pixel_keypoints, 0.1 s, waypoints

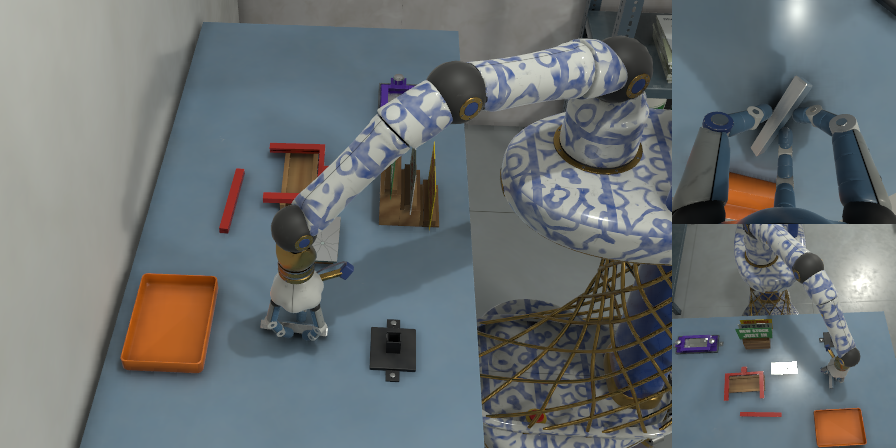R -66 182 1613, 0 70 72, -15 71 -69, 25, tips 0 -24 146, 16 11 145, -15 11 145. Base. Camera 1296, 0 -70 -71

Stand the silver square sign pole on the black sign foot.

R460585500465632503460671497t500496500i508502502m492502501 B500499500
